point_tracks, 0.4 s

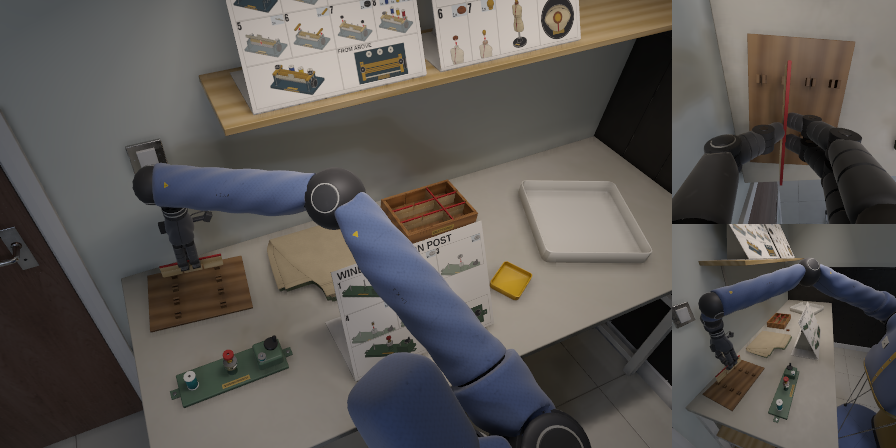R -402 98 1397, 0 70 71, 29 68 -67, 0, tips 0 -10 176, 15 10 178, -15 10 177. Base. Camera 1184, 0 -70 -71
0: (179.7, 228.1, 1.312)
1: (188.7, 255.8, 1.403)
2: (189.4, 261.1, 1.390)
3: (0.000, -0.010, 0.176)
4: (0.015, 0.010, 0.178)
5: (-0.015, 0.010, 0.177)
base: (0.000, 0.000, 0.000)

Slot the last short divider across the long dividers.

0: (201.4, 222.3, 1.322)
1: (209.1, 250.1, 1.414)
2: (209.8, 255.4, 1.401)
3: (0.000, 0.018, 0.160)
4: (0.015, -0.015, 0.166)
5: (-0.015, -0.013, 0.166)
